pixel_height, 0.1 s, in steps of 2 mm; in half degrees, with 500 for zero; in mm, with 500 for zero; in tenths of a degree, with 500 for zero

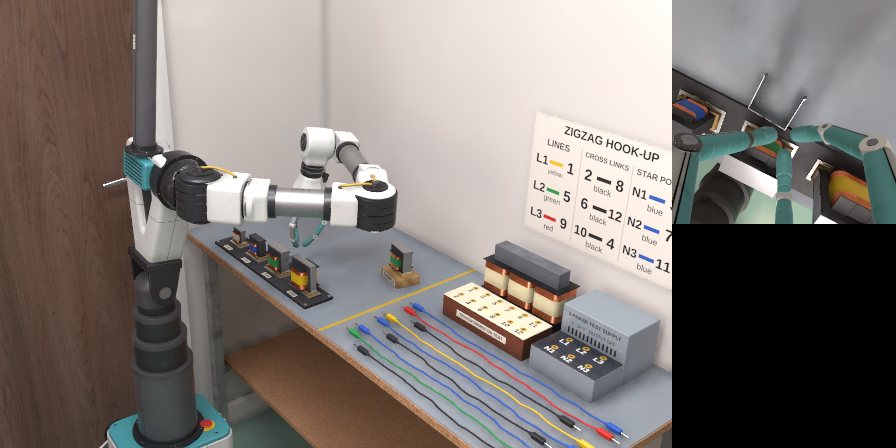R -98 949 1952, -17 98 4, 51 12 -85, 16, tips 0 -14 199, 12 7 200, -12 7 199. Base. Camera 1837, 0 42 91, 100 0 0

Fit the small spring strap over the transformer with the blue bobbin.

R299242441500500500494t500503499i497498499m502499499 B500500500
